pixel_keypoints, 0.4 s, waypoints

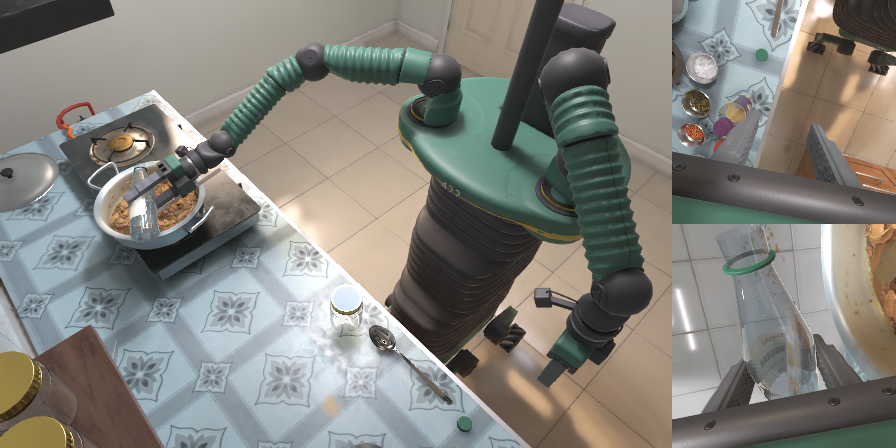R -491 -47 1160, -76 61 -23, 10 46 88, 60. L 397 257 851, 1 64 77, 71 -55 45, 55. Base. Camera 1905, -1 -64 -77

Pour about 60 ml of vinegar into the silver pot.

R341422487294456487306474485 L742665501727689500706732500 B500500499
